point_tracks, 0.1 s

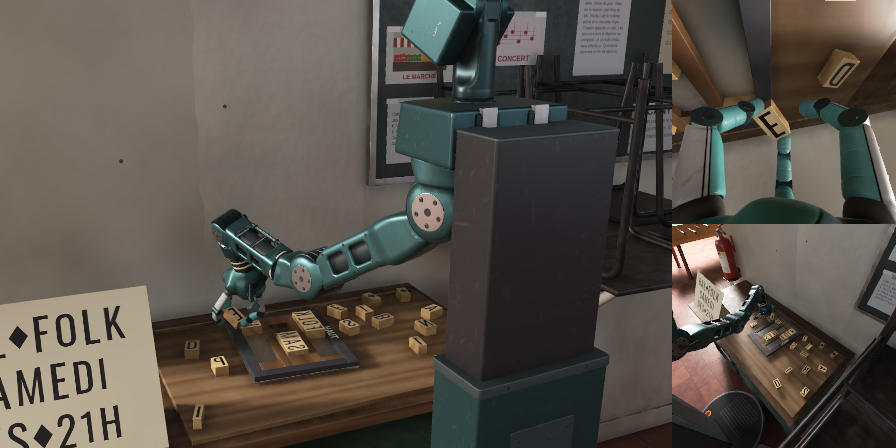R -245 213 1690, -35 76 54, -91 -40 -3, 50, tips 0 -36 152, 26 15 151, -30 17 153. Base. Camera 765, 1 -96 -28
0: (244.4, 277.1, 1.625)
1: (243.5, 320.3, 1.691)
2: (215.8, 308.3, 1.689)
3: (0.000, -0.036, 0.152)
4: (0.026, 0.015, 0.151)
5: (-0.030, 0.017, 0.153)
base: (0.000, 0.000, 0.000)

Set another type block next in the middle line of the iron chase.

0: (247.4, 274.7, 1.639)
1: (242.5, 317.2, 1.702)
2: (225.7, 302.7, 1.718)
3: (0.000, -0.032, 0.151)
4: (0.025, 0.015, 0.151)
5: (-0.026, 0.014, 0.152)
